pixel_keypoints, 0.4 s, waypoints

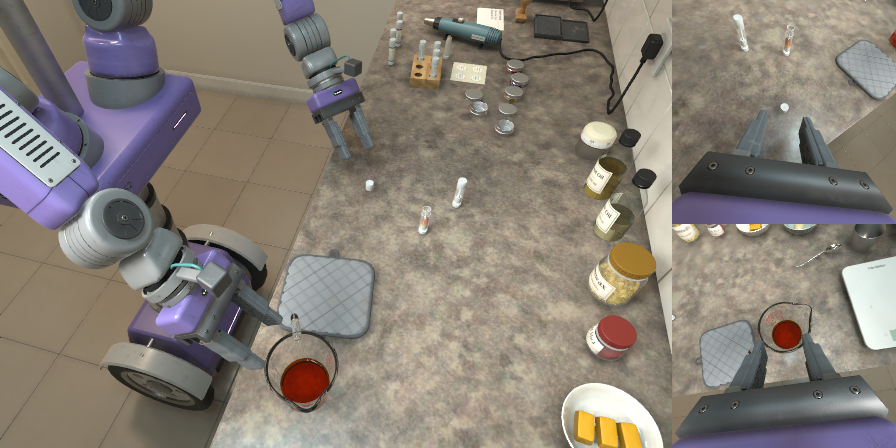R -95 144 568, 62 62 48, -28 75 -61, 50. L 39 -149 886, 42 89 18, -83 45 -34, 45. Camera 664, -3 -63 -77

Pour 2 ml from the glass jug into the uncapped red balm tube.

R367545558445616519410678531 L493299499
